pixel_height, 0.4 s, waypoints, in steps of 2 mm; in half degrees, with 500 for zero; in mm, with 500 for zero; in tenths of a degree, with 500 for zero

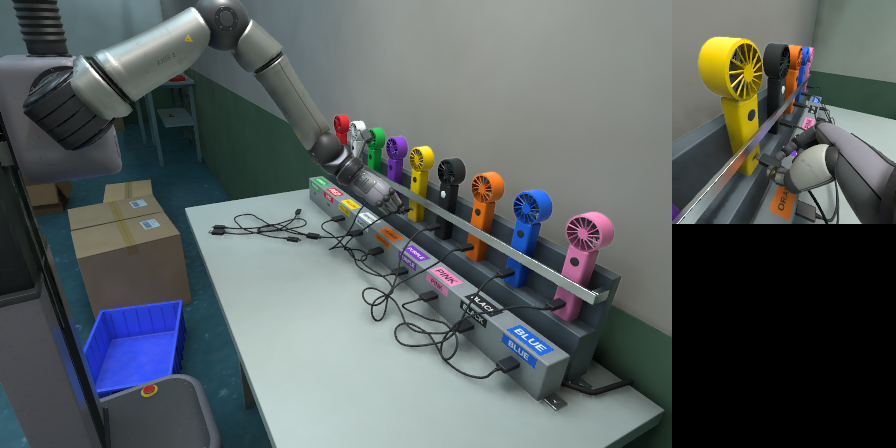R 136 345 799, 62 73 29, 42 0 -91, 3, tips 13 28 104, 13 50 105, 6 37 56, -8 35 50. Base. Camera 1269, 0 43 90, 100 -1 0

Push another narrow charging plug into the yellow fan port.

R399208462500500500497t500504499i501496499m500500500r500500500 B500500500
